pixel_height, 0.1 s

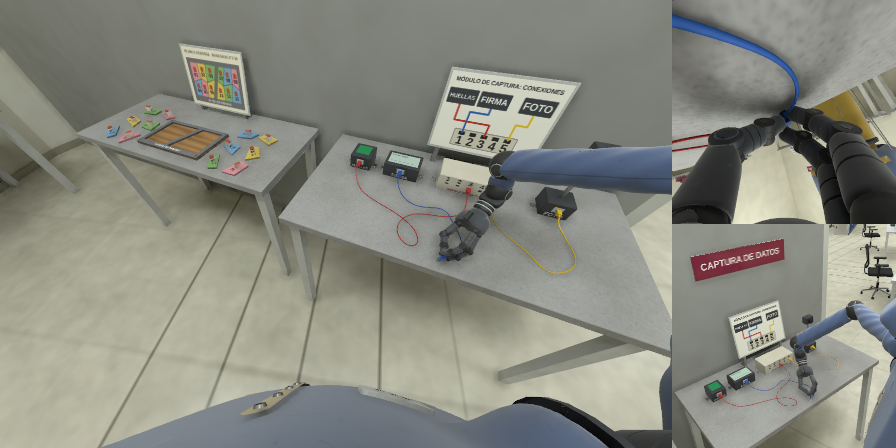R 382 712 467, -61 60 -52, 41 -33 -85, 0, tips 0 -9 176, 15 13 179, -15 4 177. Base. Camera 740, 0 77 64, 100 1 0

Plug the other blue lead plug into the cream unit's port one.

R447249041t500504499i500495498m500501500
